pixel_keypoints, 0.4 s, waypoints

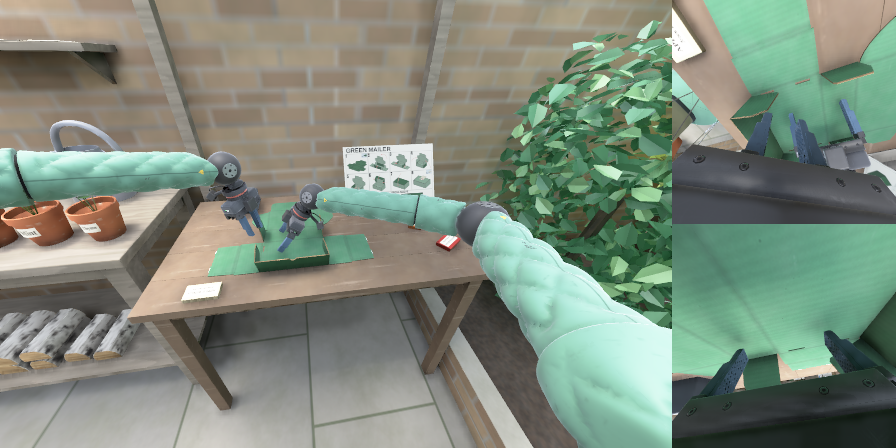R -201 55 877, -59 71 39, 15 57 -81, 107. L -264 14 761, 20 80 57, 37 -60 71, 34. Base. Head -9 34. Camera 1380, 0 -82 -57

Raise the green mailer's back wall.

R465500469445515463443550458 L412437610428481581413489604 B500500500 E500500
